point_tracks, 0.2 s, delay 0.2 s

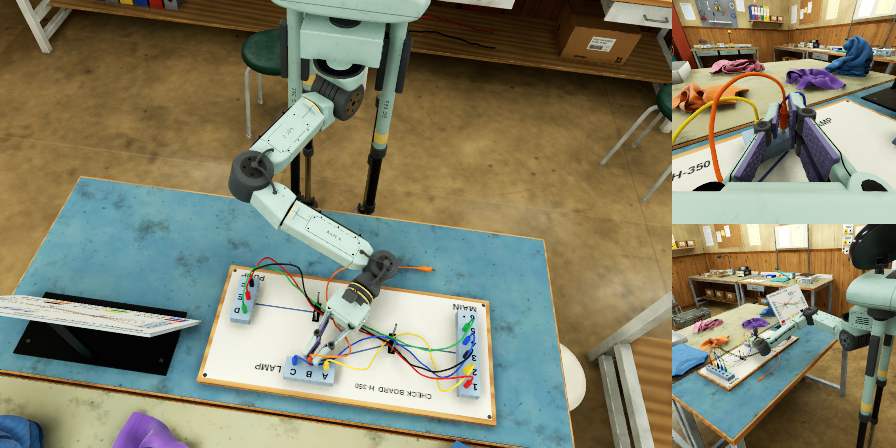R -45 271 1005, -60 70 -40, -80 -51 31, 10. Base. Camera 1860, 5 -57 -82
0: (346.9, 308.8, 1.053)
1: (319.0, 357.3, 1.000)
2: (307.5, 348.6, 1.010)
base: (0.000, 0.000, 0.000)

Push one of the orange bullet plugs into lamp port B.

0: (346.5, 311.8, 1.066)
1: (317.1, 358.4, 1.015)
2: (309.6, 352.7, 1.021)
